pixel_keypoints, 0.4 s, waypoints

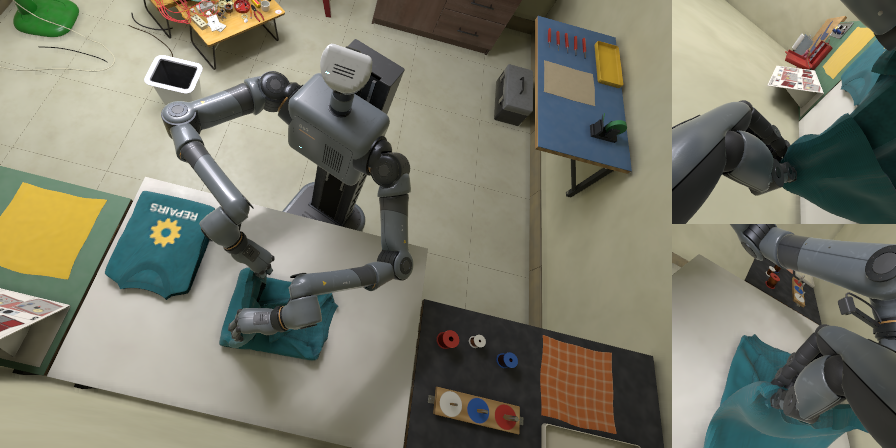R -219 121 1107, -11 39 91, 86 50 -12, 1, tips 15 33 123, 24 49 125, 6 52 125, -13 49 121. L -260 289 1032, -48 55 69, 88 24 41, 2, tips 15 -36 124, 24 -54 125, 6 -55 126, -13 -47 121. Base. Camera 1324, 13 -38 -92

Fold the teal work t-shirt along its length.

R440554536438568532441572534t508541478i498475486m500487493r501499500 L437640539423663534419661537t508457476i498526487m500517491r500500500 B500500500
